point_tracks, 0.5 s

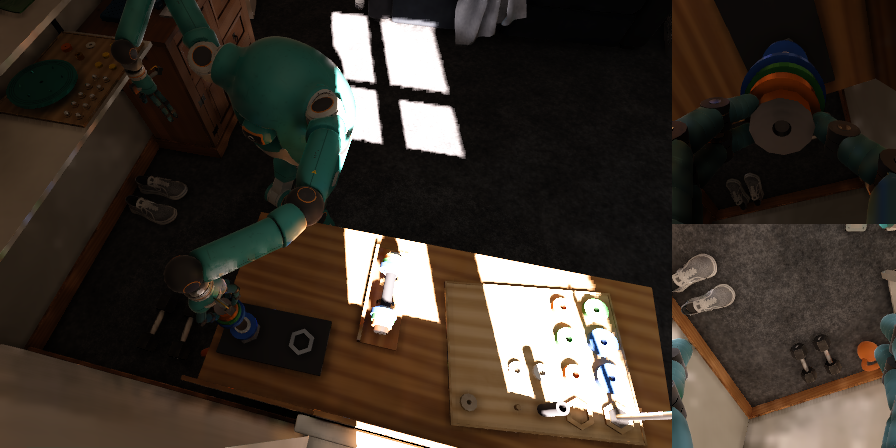R -649 -424 1387, 3 47 88, 82 49 -29, 126, tips 0 -75 146, 12 74 147, -12 74 147. L -279 205 936, 5 46 88, -59 73 -35, 34, tips 0 26 145, 12 -25 146, -12 -26 147. Base. Camera 1181, -4 -48 -88
0: (141.1, 80.5, 1.281)
1: (143.5, 98.9, 1.409)
2: (171.0, 114.9, 1.366)
3: (0.000, -0.075, 0.146)
4: (0.012, 0.074, 0.147)
5: (-0.012, 0.074, 0.147)
10: (204.3, 291.3, 0.830)
11: (213.8, 315.1, 0.926)
12: (229.2, 297.4, 0.945)
13: (0.000, 0.026, 0.145)
14: (0.012, -0.025, 0.146)
15: (-0.012, -0.026, 0.147)
base: (0.000, 0.000, 0.000)

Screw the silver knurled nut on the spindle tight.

0: (141.1, 80.5, 1.282)
1: (143.5, 98.9, 1.409)
2: (171.1, 114.9, 1.366)
10: (204.2, 290.5, 0.831)
11: (214.8, 316.2, 0.925)
12: (228.2, 295.1, 0.948)
13: (0.000, 0.029, 0.145)
14: (0.012, -0.027, 0.146)
15: (-0.012, -0.028, 0.147)
